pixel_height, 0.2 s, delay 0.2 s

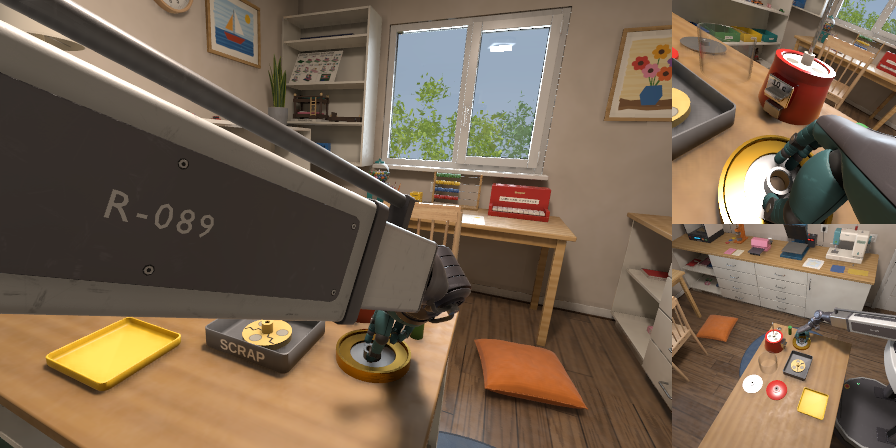R 80 355 546, -32 94 6, 17 0 98, 36, tips 15 22 122, 24 71 123, 6 73 123, -9 31 78, -18 32 70. Base. Camera 380, 1 24 97, 100 -4 0

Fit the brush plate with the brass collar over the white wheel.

R372348019500500500478t500505499i500493500m500492500r500500499l500500500 B500500500
